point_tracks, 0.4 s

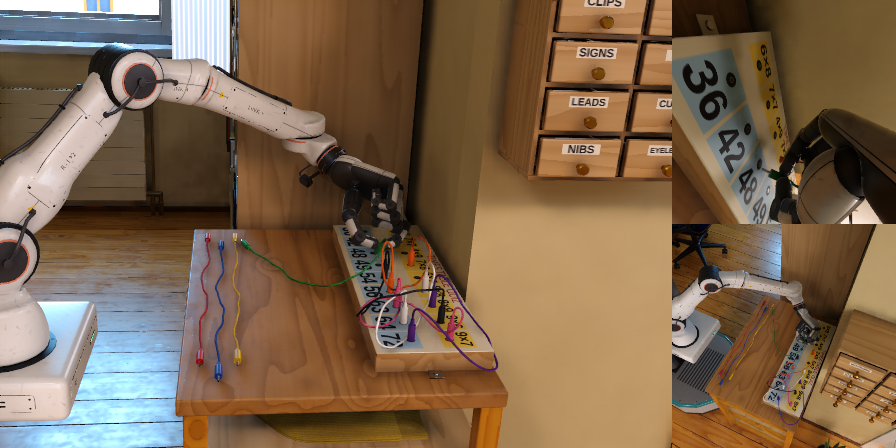R 88 49 1589, 11 90 -41, 98 -3 19, 0, tips 24 54 154, 27 79 157, 9 64 89, -15 61 79, -31 60 72. Base. Camera 1438, 5 -94 -35
0: (372.4, 193.5, 1.638)
1: (375.1, 248.0, 1.587)
2: (385.0, 247.7, 1.591)
3: (0.024, 0.054, 0.154)
4: (0.027, 0.079, 0.157)
5: (0.009, 0.064, 0.089)
6: (-0.015, 0.061, 0.079)
7: (-0.031, 0.060, 0.072)
base: (0.000, 0.000, 0.000)

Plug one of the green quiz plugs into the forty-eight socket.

0: (372.4, 192.1, 1.643)
1: (375.0, 246.4, 1.591)
2: (384.8, 246.1, 1.595)
3: (0.028, 0.067, 0.148)
4: (0.029, 0.065, 0.149)
6: (-0.015, 0.062, 0.079)
